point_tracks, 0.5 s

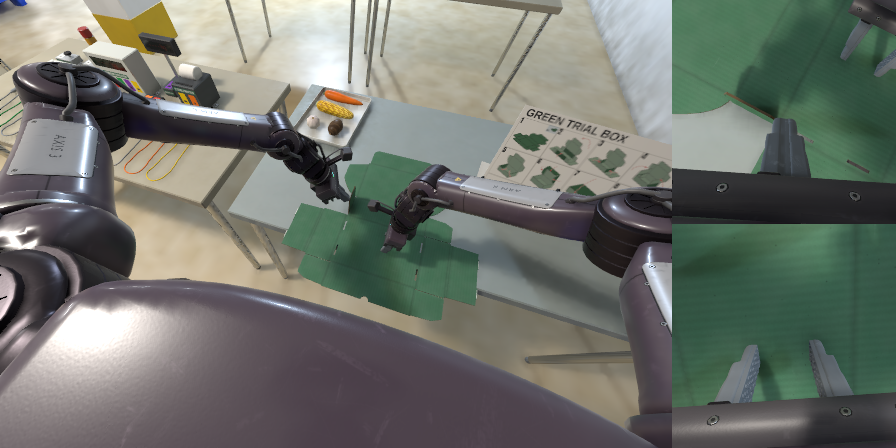R 155 54 754, -13 45 88, 33 -82 47, 45. L 26 -79 727, 51 37 77, 8 88 -47, 0. Base. Camera 1508, 0 -50 -87
0: (400.6, 222.8, 0.648)
1: (383.7, 250.1, 0.738)
2: (388.5, 231.9, 0.769)
10: (321.1, 174.8, 0.634)
11: (344.3, 198.9, 0.722)
12: (343.6, 193.3, 0.732)
base: (0.000, 0.000, 0.000)

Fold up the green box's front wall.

0: (399.6, 220.6, 0.673)
1: (383.5, 246.6, 0.765)
2: (387.9, 230.3, 0.793)
10: (304.9, 230.3, 0.586)
11: (334.6, 241.0, 0.679)
12: (332.0, 234.7, 0.688)
